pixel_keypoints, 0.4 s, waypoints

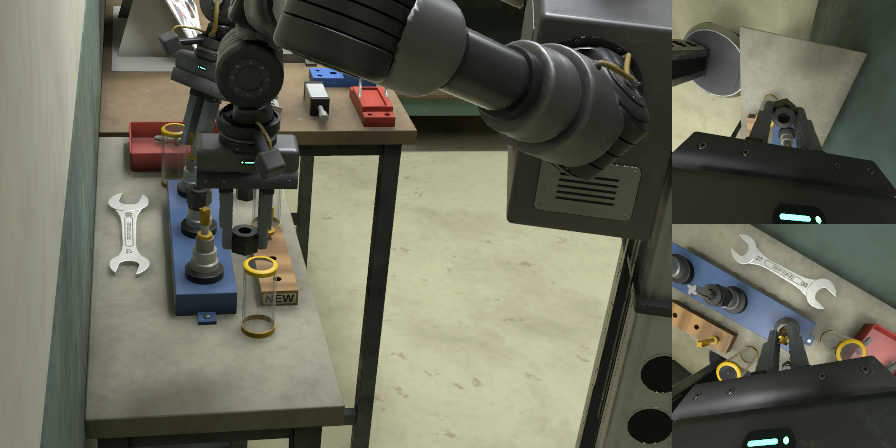R -210 -126 1582, -28 94 21, -78 -35 52, 14. L -105 15 1228, -7 87 48, -99 0 -14, 29. Base. Camera 786, 7 -87 -48

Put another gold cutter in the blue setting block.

R378256500372381497346365504 L411376500400517502417517499 B501500500
